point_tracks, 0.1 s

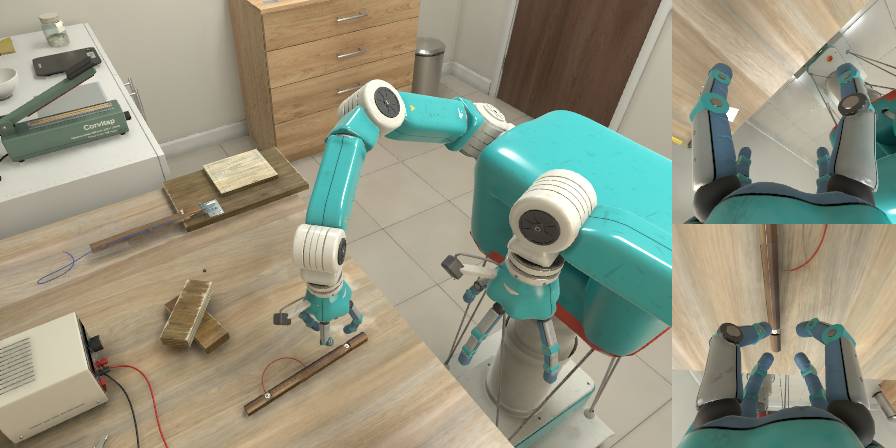R -7 186 874, 8 70 71, 16 -71 69, 41, tips 0 -27 123, 27 0 123, 0 27 123, -27 0 123. L 229 146 645, 1 75 66, -51 -57 65, 126, tips 0 73 123, 73 0 123, 0 -73 123, -73 0 123. Camera 797, -1 -74 -67
0: (324.5, 285.4, 0.789)
1: (328.1, 340.6, 0.853)
2: (333.7, 311.9, 0.895)
3: (0.000, -0.027, 0.123)
4: (0.027, 0.000, 0.123)
5: (0.000, 0.027, 0.123)
6: (-0.027, 0.000, 0.123)
10: (528.8, 270.6, 0.566)
11: (468.3, 295.4, 0.693)
12: (549.3, 373.8, 0.598)
13: (0.000, 0.073, 0.123)
14: (0.073, 0.000, 0.123)
15: (0.000, -0.073, 0.123)
16: (-0.073, 0.000, 0.123)

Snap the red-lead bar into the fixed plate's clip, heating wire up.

0: (328.5, 292.2, 0.787)
1: (332.6, 346.7, 0.851)
2: (337.9, 317.6, 0.892)
4: (0.026, 0.000, 0.123)
5: (0.000, 0.028, 0.123)
10: (528.6, 270.8, 0.566)
11: (468.2, 295.6, 0.693)
12: (549.1, 374.0, 0.598)
